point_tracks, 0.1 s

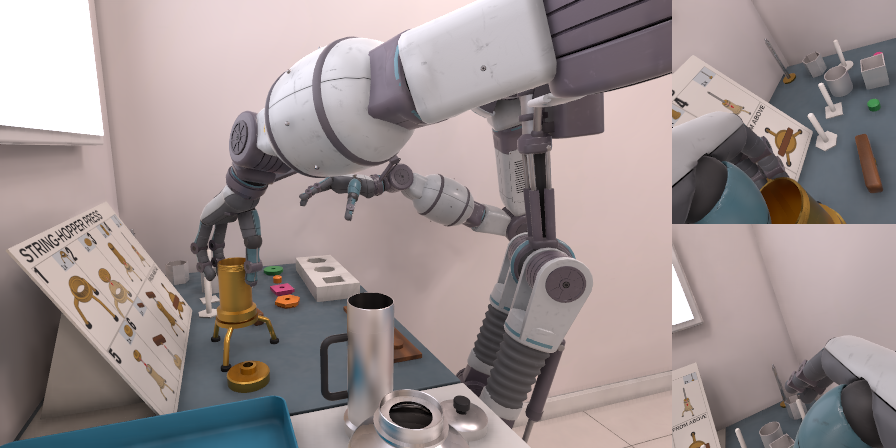R -26 -50 1120, -49 65 -58, -87 -36 33, 119, tips 21 -14 152, 30 130 154, 6 130 155. L -184 84 723, 2 98 19, 83 9 -55, 66, tips 22 -15 153, 30 -101 155, 5 -101 155. Base. Camera 1192, -1 -98 -19
0: (346.1, 179.6, 1.190)
1: (347.6, 213.9, 1.097)
2: (304.4, 196.5, 1.143)
3: (0.021, -0.014, 0.152)
4: (0.030, 0.130, 0.154)
5: (0.006, 0.130, 0.155)
10: (227.0, 203.7, 0.700)
11: (249.2, 273.8, 0.699)
12: (216.1, 266.5, 0.746)
13: (0.022, -0.015, 0.153)
14: (0.030, -0.101, 0.155)
15: (0.005, -0.101, 0.155)
base: (0.000, 0.000, 0.000)

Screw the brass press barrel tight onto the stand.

0: (346.1, 179.6, 1.189)
1: (347.6, 213.9, 1.097)
2: (304.4, 196.6, 1.143)
10: (228.1, 204.2, 0.700)
11: (254.2, 272.2, 0.712)
12: (211.2, 268.9, 0.734)
13: (0.022, -0.014, 0.153)
